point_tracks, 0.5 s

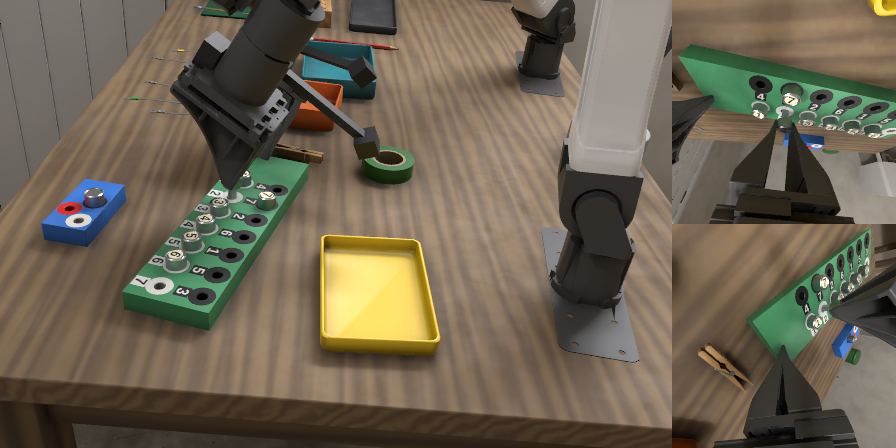R -80 -86 802, -38 93 -4, -36 -18 -91, 0. L -104 -51 712, -55 61 57, -26 52 -82, 18. Camera 407, 8 -83 -55
0: (304.9, 54.5, 0.807)
1: (269.8, 151.3, 0.811)
2: (262.0, 146.5, 0.793)
10: (293.9, 89.8, 0.644)
11: (226.9, 182.3, 0.697)
12: (240.8, 165.7, 0.727)

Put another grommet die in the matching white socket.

10: (291.0, 93.2, 0.648)
11: (226.8, 184.7, 0.703)
12: (239.0, 170.1, 0.730)
